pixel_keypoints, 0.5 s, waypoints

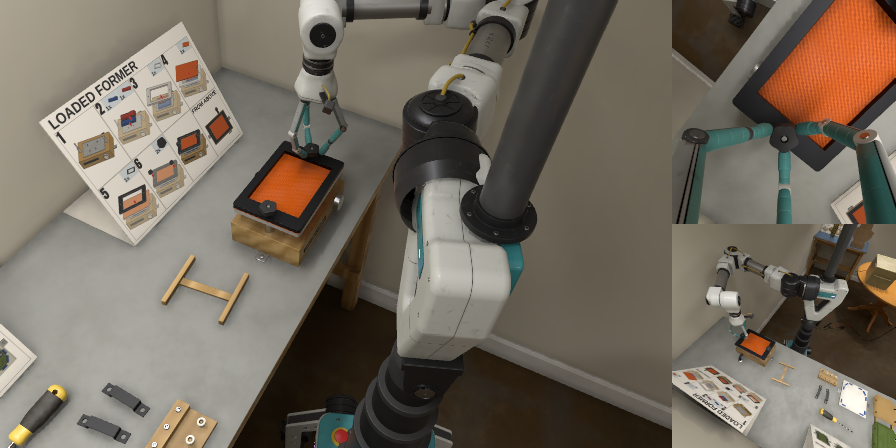R -53 -166 1200, -9 66 75, -97 -22 8, 29, tips 0 -22 199, 19 11 199, -16 10 199. Base. Camera 930, 9 -65 -75

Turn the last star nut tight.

R478319500477393493473378507t500514496i481489494m519489493 B500500500
